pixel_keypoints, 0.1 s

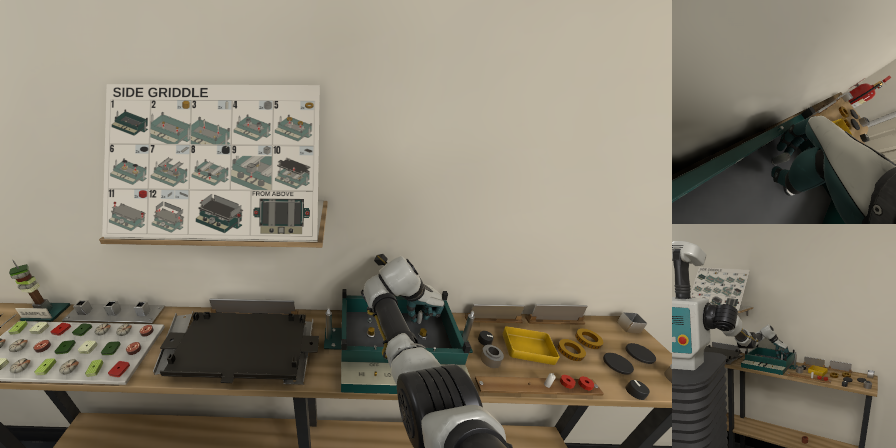R 234 259 840, 0 88 48, 88 -23 41, 22, tips 15 29 124, 23 68 125, 6 64 125, -10 40 64, -22 39 57. Base. Head -13 28. Camera 680, 0 -87 -49

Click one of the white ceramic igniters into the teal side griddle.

R592569478578625477592616482t500497500i501509500m500504500r500501502l500500501 B500500500
